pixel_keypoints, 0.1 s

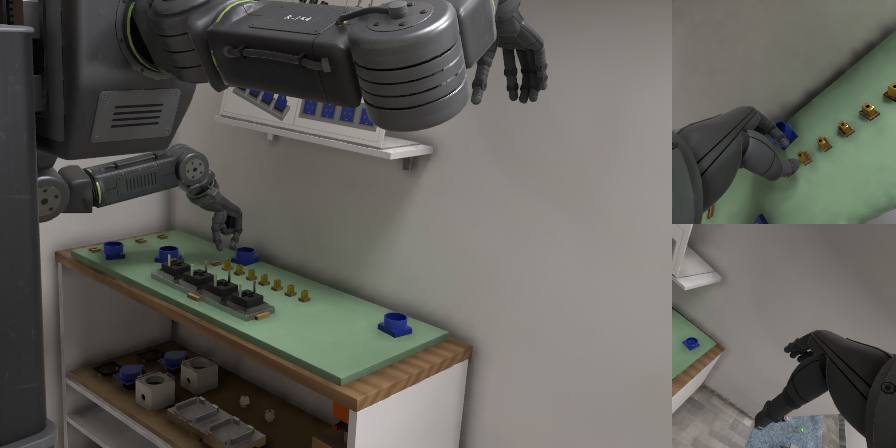R 208 -166 1020, -6 96 26, 68 -15 72, 81, tips 13 -10 103, 18 89 104, 3 90 105, -11 90 102, -24 88 86. L -226 42 1630, -6 96 26, -66 16 -74, 10, tips 12 -23 104, 13 -55 105, 6 -37 62, -8 -34 55, -18 -33 50. Base. Camera 550, 6 -96 -26

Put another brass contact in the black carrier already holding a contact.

R670163500 L394451503386538502399533505t500499500i500500500m500500500r500500499l500500500 B500500500
